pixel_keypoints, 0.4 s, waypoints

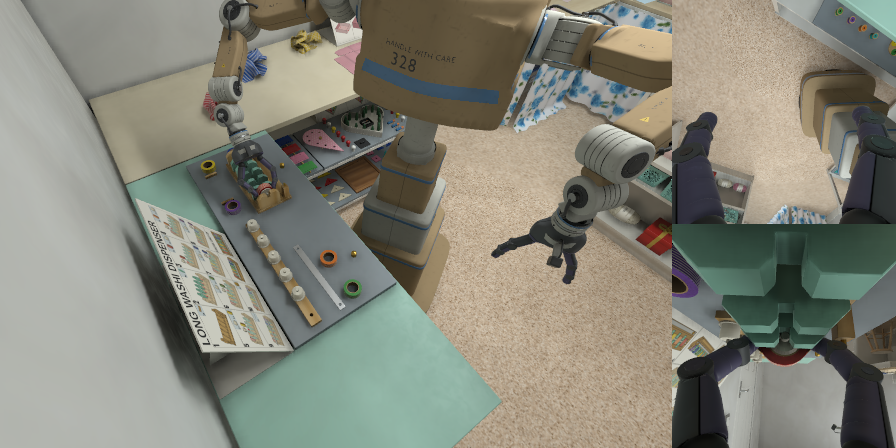R -222 -108 1083, 39 90 20, 83 -44 34, 43, tips 0 -30 146, 0 30 146. L 427 91 770, 0 61 80, -90 -35 27, 126, tips 0 75 146, 0 -74 147. Base. Camera 1675, 0 -61 -80

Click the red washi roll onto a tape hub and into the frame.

R410391501416454499438439503t500491500i500507500 L721512500 B500500500
